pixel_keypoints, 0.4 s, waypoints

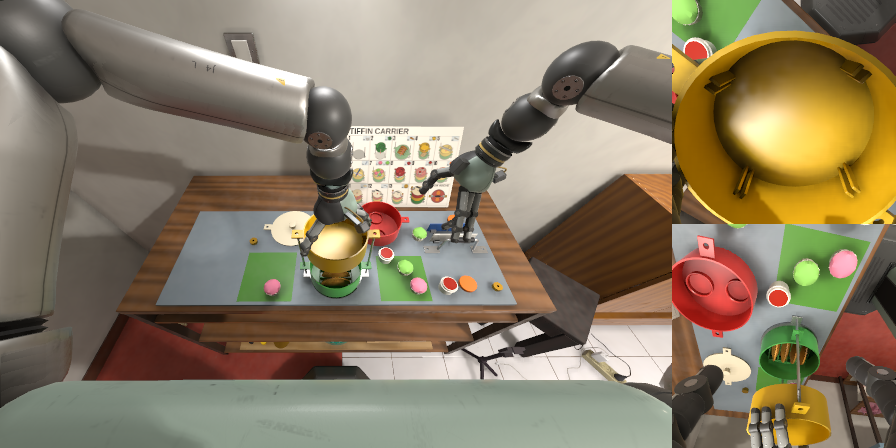R 243 -44 557, -38 60 71, 25 80 -54, 96, tips 0 -57 145, 23 100 131, 0 56 146, -23 102 129. L 2 24 563, 5 58 81, -81 49 -30, 126, tips 0 92 133, 23 -81 142, 0 -84 140, -23 -80 143. Base. Head 0 52. Camera 695, 0 -61 -79

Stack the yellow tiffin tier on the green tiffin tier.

R637415500586444503611502496t500499500i500503497m500500500r500500500 L498466510475536507523492508t500480511i500512504m500512505r500512505 B499500500 E501500
